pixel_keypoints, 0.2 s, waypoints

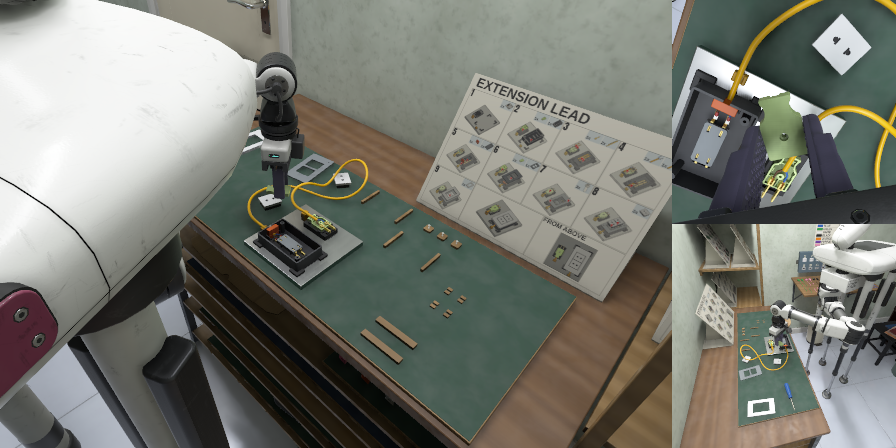R -109 -74 891, -5 75 65, 6 -65 76, 28. Base. Camera 636, 2 -76 -65

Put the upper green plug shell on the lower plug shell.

R466370488464455502469447477 B500500500
